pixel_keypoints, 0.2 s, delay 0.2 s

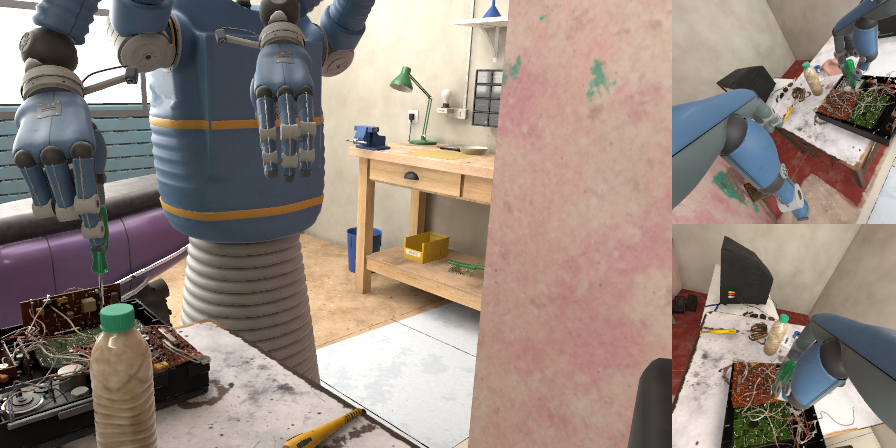R -359 12 836, 16 96 23, 24 19 -95, 6, tips 26 53 197, 30 99 199, 11 71 102, -18 61 94. L -118 -121 1049, -2 97 25, -19 -25 95, 154, tips 26 17 196, 37 -167 198, 7 -168 200, -22 -169 194. Camera 464, 2 -97 -25

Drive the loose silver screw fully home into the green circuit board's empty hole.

R239394480257509492267510510t502510498i501490497m500500500r500500500 L437305500434394501442413501
